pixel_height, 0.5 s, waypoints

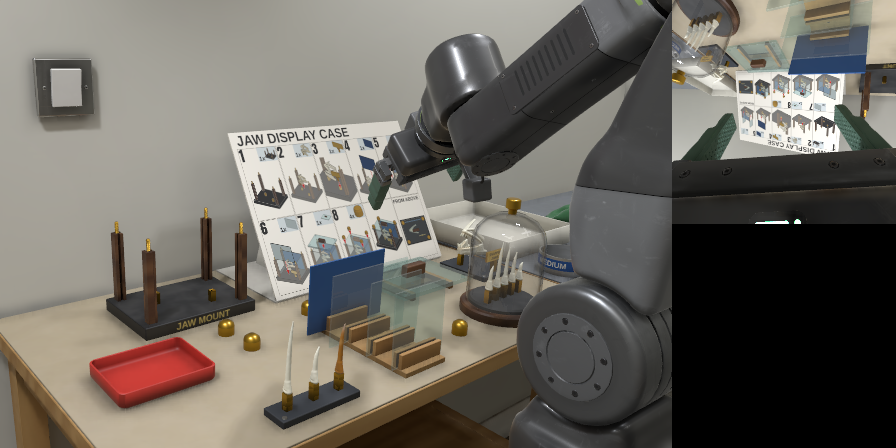R 113 186 858, -10 65 75, -89 28 -36, 110. Base. Camera 436, 1 27 96, 100 -4 0

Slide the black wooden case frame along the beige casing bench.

R415184250500500500500 B506485506
